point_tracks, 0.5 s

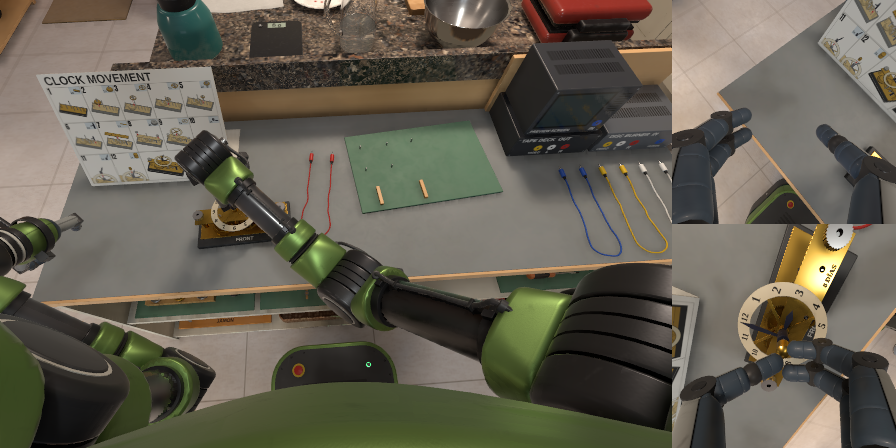R -268 -59 786, 0 47 88, 56 73 -39, 0, tips 0 -9 129, 12 12 131, -12 5 129. L -558 35 638, -41 5 91, 66 -67 33, 67, tips 0 43 145, 12 -41 147, -12 -41 147. Base. Camera 802, 0 -45 -90
0: (208.5, 168.1, 0.681)
1: (223.6, 195.8, 0.790)
2: (227.1, 201.6, 0.782)
3: (0.000, -0.009, 0.129)
4: (0.012, 0.012, 0.131)
5: (-0.012, 0.005, 0.129)
10: (25.6, 240.3, 0.529)
11: (74.1, 225.6, 0.653)
12: (32.6, 255.9, 0.624)
13: (0.000, 0.043, 0.145)
14: (0.012, -0.041, 0.147)
15: (-0.012, -0.041, 0.147)
base: (0.000, 0.000, 0.000)

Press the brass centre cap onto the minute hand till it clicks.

0: (209.4, 170.0, 0.687)
1: (224.3, 197.3, 0.797)
2: (227.8, 203.0, 0.789)
3: (0.000, -0.005, 0.126)
4: (0.012, 0.005, 0.127)
10: (25.8, 240.2, 0.529)
11: (74.1, 225.7, 0.653)
12: (32.7, 255.8, 0.624)
13: (0.000, 0.042, 0.145)
14: (0.012, -0.041, 0.146)
15: (-0.012, -0.041, 0.146)
